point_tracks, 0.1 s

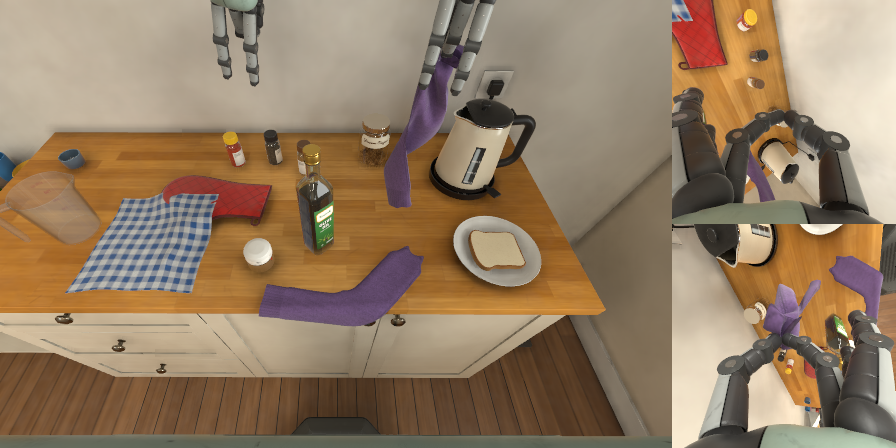R 168 -270 463, 0 38 92, -25 89 -37, 0, tips 0 -12 146, 23 78 145, 0 5 147, -23 78 145. L -134 -331 513, 0 3 100, 26 -97 3, 0, tips 0 9 144, 23 -90 138, 0 -6 146, -23 -90 139. Base. Head 0 52. Camera 1546, 0 -61 -79
0: (482.2, -53.3, 0.352)
1: (447.9, 38.9, 0.467)
2: (446.3, 48.0, 0.460)
3: (0.000, -0.012, 0.146)
4: (0.023, 0.078, 0.145)
5: (0.000, 0.005, 0.147)
6: (-0.023, 0.078, 0.145)
10: (230.0, -39.3, 0.393)
11: (255.9, 18.1, 0.513)
12: (252.7, 29.5, 0.513)
13: (0.000, 0.009, 0.144)
14: (0.023, -0.090, 0.138)
15: (0.000, -0.006, 0.146)
16: (-0.023, -0.090, 0.139)
base: (0.000, 0.000, 0.000)
head: (0.002, 0.907)

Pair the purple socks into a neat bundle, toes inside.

0: (482.1, -53.3, 0.352)
1: (447.9, 38.9, 0.467)
2: (446.3, 47.9, 0.460)
3: (0.000, 0.008, 0.136)
5: (0.000, -0.023, 0.130)
10: (229.9, -39.4, 0.393)
11: (255.9, 18.1, 0.513)
12: (252.7, 29.5, 0.513)
13: (0.000, 0.006, 0.142)
14: (0.023, -0.090, 0.139)
15: (0.000, -0.003, 0.145)
